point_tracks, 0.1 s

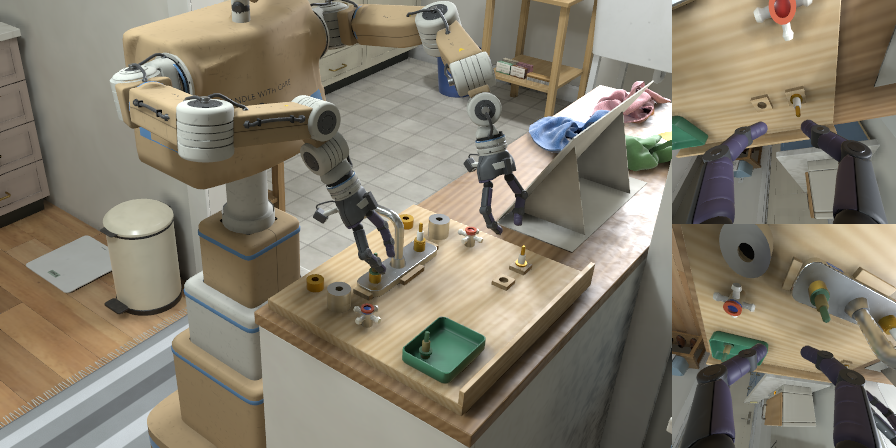R 92 64 1486, 48 82 31, 35 -50 80, 39, tips 0 -28 146, 0 27 147. L 346 -2 1595, 24 95 18, 81 -30 51, 39, tips 0 28 146, 0 -27 147. Base. Camera 960, 0 -85 -52
0: (353.8, 204.1, 1.449)
1: (379.0, 265.7, 1.463)
2: (388.3, 248.9, 1.510)
3: (0.000, -0.028, 0.146)
4: (0.000, 0.027, 0.147)
10: (494.6, 164.6, 1.573)
11: (516.7, 217.9, 1.610)
12: (496.4, 226.6, 1.580)
13: (0.000, 0.028, 0.146)
14: (0.000, -0.027, 0.147)
base: (0.000, 0.000, 0.000)

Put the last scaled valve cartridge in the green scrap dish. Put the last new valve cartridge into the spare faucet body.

0: (344.1, 196.0, 1.483)
1: (371.0, 255.2, 1.498)
2: (378.3, 239.1, 1.546)
4: (0.000, 0.028, 0.147)
10: (510.3, 174.0, 1.569)
11: (532.2, 226.1, 1.610)
12: (513.4, 235.9, 1.578)
14: (0.000, -0.028, 0.147)
